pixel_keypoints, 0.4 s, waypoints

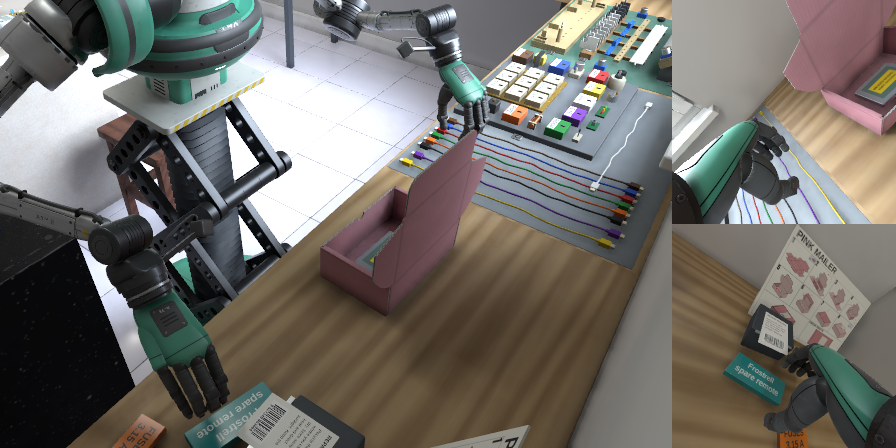R -186 214 773, 5 79 61, 64 44 -63, 71, tips 15 4 125, 21 90 125, 4 90 125, -13 91 121, -27 93 108. L 247 -196 1173, -3 75 66, -63 -53 57, 39, tips 15 -20 124, 21 -74 125, 4 -74 125, -13 -75 121, -28 -77 110. Base. Camera 1535, 2 -74 -67

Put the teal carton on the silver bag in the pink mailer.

R357694532360747526389808531t500501500i500500500m500500500r500500500l500500500 L626281500607351499626367502t500500500i500500500m500500500r500499500l500500500 B500500500
